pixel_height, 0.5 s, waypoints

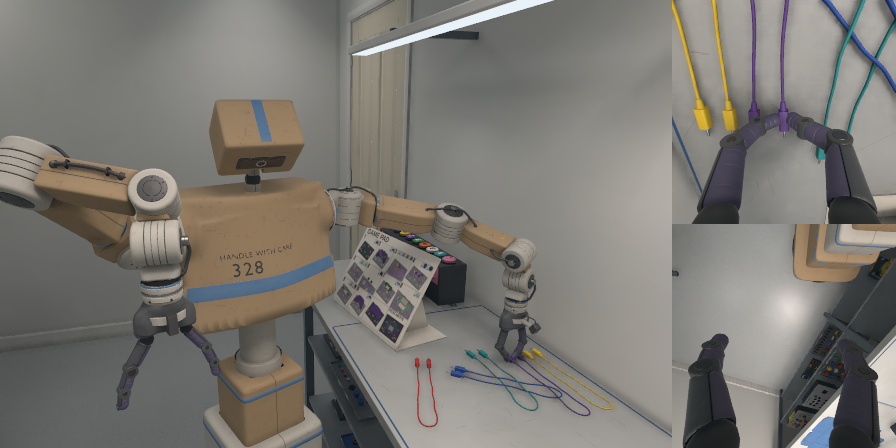R -264 429 642, 0 100 0, 80 0 60, 126, tips 0 -74 146, 0 74 147. L 489 685 1146, 0 100 0, -92 0 -40, 4, tips 0 10 144, 0 -10 145. Base. Camera 699, 0 25 97, 100 0 0

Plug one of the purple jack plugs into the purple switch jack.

R172382270500500500500i500500500 L507347036500500500496t500468478i500545464
